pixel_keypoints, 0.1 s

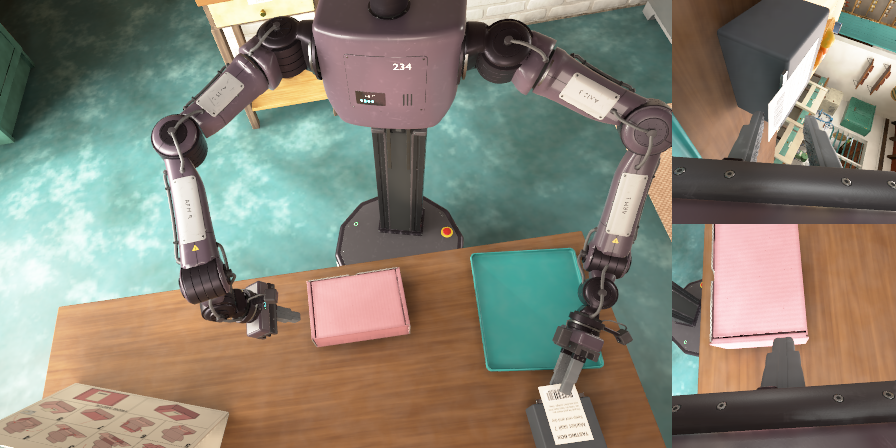R -95 210 1104, 66 29 69, 12 87 -48, 0. L 474 338 1029, -38 92 -3, -6 -6 -100, 40. Base. Camera 1207, -12 -47 -88

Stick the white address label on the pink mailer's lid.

R416624500 L742659501724740520720735482 B500500500
